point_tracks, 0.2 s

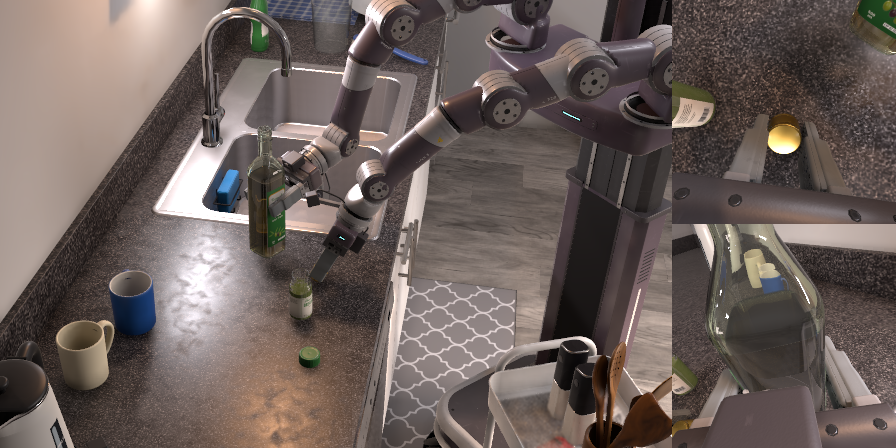R -147 -47 1924, -70 59 -39, -69 -43 59, 66. L -31 90 1893, -47 77 43, 21 -37 90, 31. Camera 1189, 2 -82 -57
0: (304.6, 166.1, 1.971)
1: (275.9, 208.8, 1.898)
2: (248.5, 191.2, 1.949)
10: (348.4, 222.0, 1.842)
11: (322.4, 263.1, 1.916)
12: (316.5, 273.9, 1.870)

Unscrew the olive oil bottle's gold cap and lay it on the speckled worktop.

0: (304.7, 166.2, 1.971)
1: (274.4, 207.7, 1.901)
2: (250.1, 192.2, 1.946)
10: (349.1, 224.0, 1.844)
11: (322.3, 265.9, 1.915)
12: (317.4, 274.6, 1.877)
